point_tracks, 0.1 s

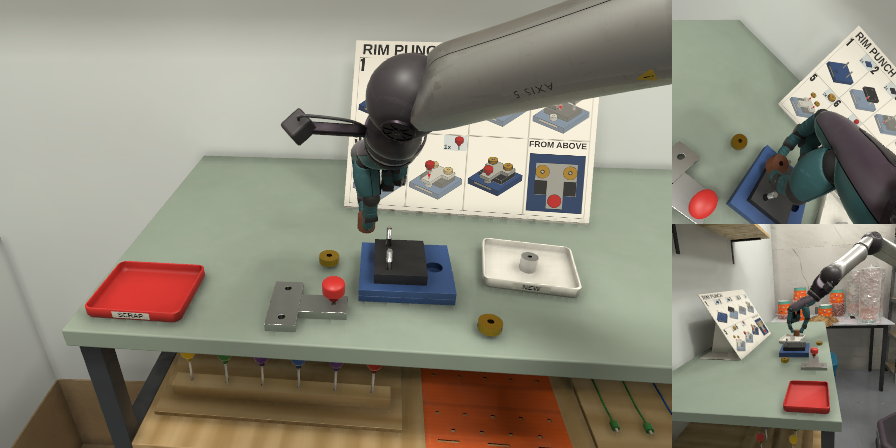R 41 -14 678, 0 81 59, -9 -59 81, 10, tips 15 29 123, 16 63 124, 7 45 63, -10 42 56, -22 42 51. Camera 444, -1 -86 -50
0: (369.0, 129.5, 0.607)
1: (367.1, 219.0, 0.666)
2: (364.0, 206.1, 0.690)
3: (0.015, 0.029, 0.123)
4: (0.016, 0.063, 0.124)
5: (0.007, 0.045, 0.063)
6: (-0.010, 0.042, 0.056)
7: (-0.022, 0.042, 0.051)

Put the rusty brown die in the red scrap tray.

0: (298.9, 135.3, 0.594)
1: (301.0, 219.5, 0.665)
2: (298.3, 209.9, 0.679)
3: (0.016, 0.039, 0.121)
4: (0.018, 0.052, 0.121)
6: (-0.011, 0.042, 0.057)
7: (-0.021, 0.041, 0.052)
